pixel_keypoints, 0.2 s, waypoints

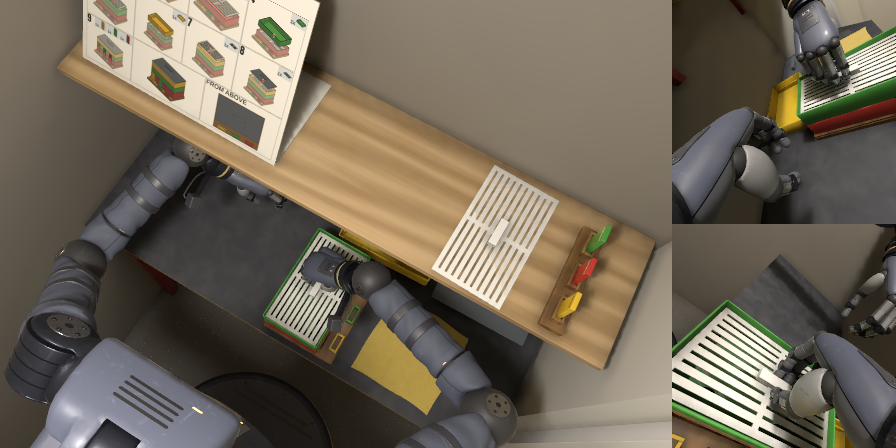R -38 128 1318, -3 32 95, -86 -50 14, 9, tips 16 34 124, 22 58 125, 4 58 125, -13 52 121, -27 53 110. L -151 -50 1328, 15 37 92, -97 -11 20, 34, tips 15 -22 125, 21 -71 125, 4 -71 125, -12 -72 121, -27 -73 110. Base. Camera 2115, 3 -35 -94

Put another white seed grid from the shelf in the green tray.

R482566503486590503478583503t501518493i499488495m501493497r500500500l500500500 L416429500418463500443466499t500500500i500500500m500500500r500500500l500500500
